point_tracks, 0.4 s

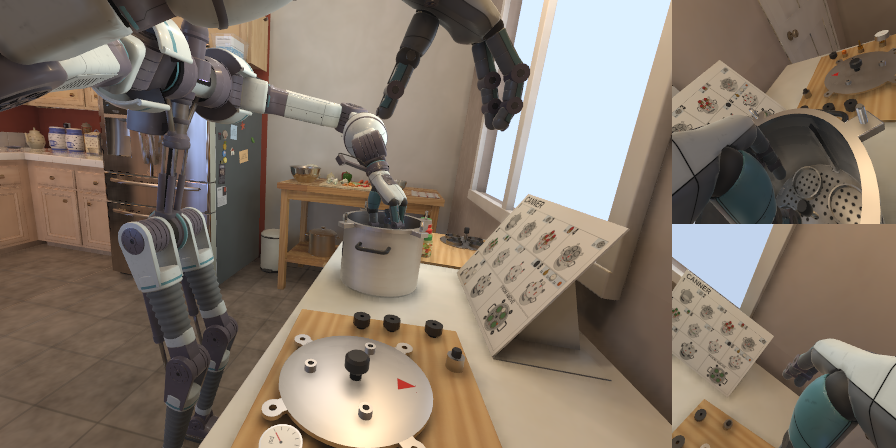R 137 -147 418, -9 97 24, 99 11 -6, 119, tips 21 -14 152, 34 129 154, 9 130 155. L 126 29 857, -8 97 22, -59 -23 78, 26, tips 21 -25 153, 22 -90 155, 9 -54 85. Base. Camera 1213, 8 -97 -24
0: (457.6, 5.1, 0.389)
1: (387.1, 105.1, 0.422)
2: (495.8, 114.3, 0.413)
3: (0.021, -0.014, 0.152)
4: (0.034, 0.129, 0.154)
5: (0.009, 0.130, 0.155)
10: (387.8, 189.0, 0.831)
11: (376.5, 231.7, 0.875)
12: (388.7, 236.1, 0.839)
13: (0.021, -0.025, 0.153)
14: (0.022, -0.090, 0.155)
15: (0.009, -0.054, 0.085)
base: (0.000, 0.000, 0.000)

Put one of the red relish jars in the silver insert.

0: (457.7, 4.9, 0.389)
1: (387.2, 104.9, 0.422)
2: (495.9, 114.1, 0.413)
5: (0.008, 0.130, 0.155)
10: (392.9, 153.7, 0.821)
11: (380.2, 198.4, 0.870)
12: (395.2, 202.1, 0.826)
13: (0.021, -0.019, 0.153)
14: (0.021, -0.096, 0.154)
15: (0.009, -0.054, 0.092)
